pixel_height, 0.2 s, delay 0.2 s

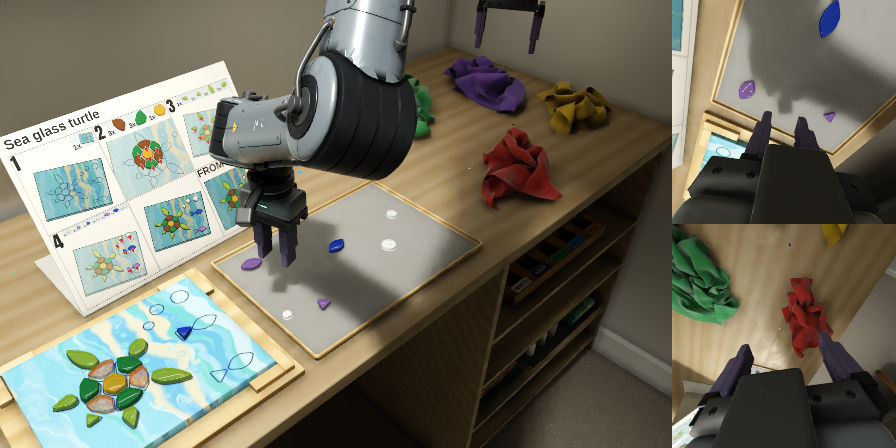R 336 454 1191, 0 100 0, 95 0 -30, 94. L -100 633 755, 0 100 0, 87 0 -49, 35. Base. Camera 708, 0 61 80, 100 1 0

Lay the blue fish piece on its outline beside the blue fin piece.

R504042255 L319233060501510500500 B500500500
